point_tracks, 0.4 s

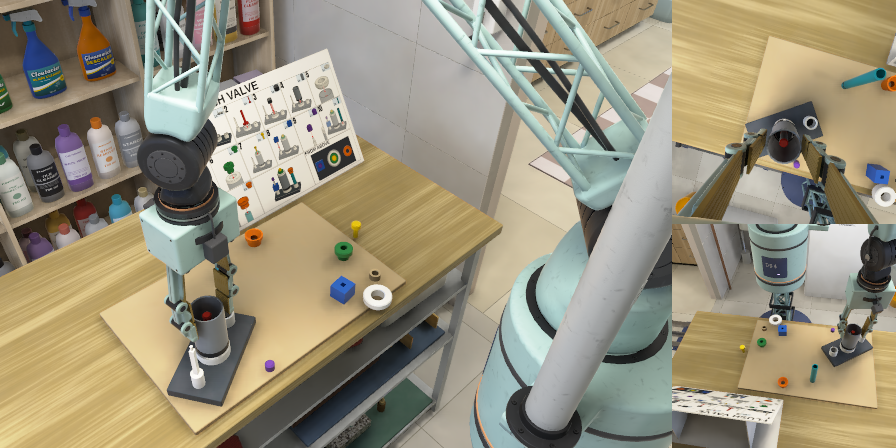R -220 151 1029, -3 74 67, 63 -50 59, 68. Camera 946, 3 -74 -67
0: (197.3, 262.5, 0.949)
1: (185.5, 327.5, 1.003)
2: (225.0, 296.9, 1.055)

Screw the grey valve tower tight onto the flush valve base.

0: (197.2, 262.4, 0.949)
1: (192.8, 331.4, 0.998)
2: (217.9, 293.4, 1.061)
